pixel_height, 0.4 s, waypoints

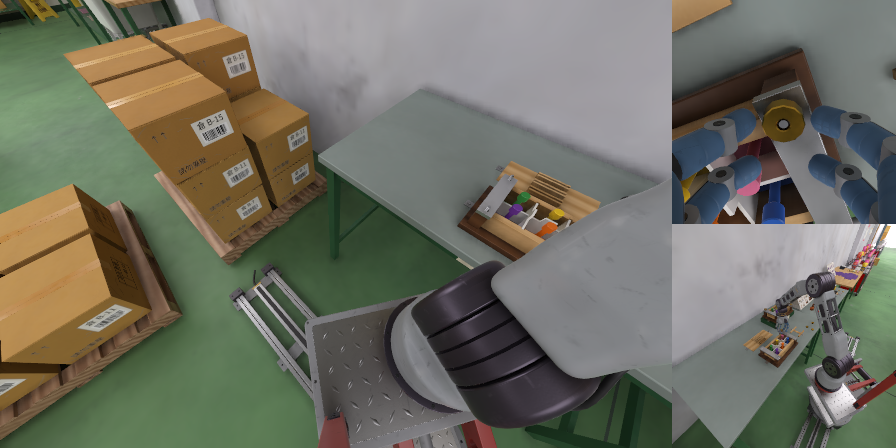R 639 422 259, -11 99 -5, 43 0 -90, 35, tips 18 -26 147, 18 26 147, -18 25 146, -18 -25 146. Base. Camera 519, 0 83 56, 100 0 0

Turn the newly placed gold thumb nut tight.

R633236097500391500499t500500500i500500500m500501500r500499500 B500500500
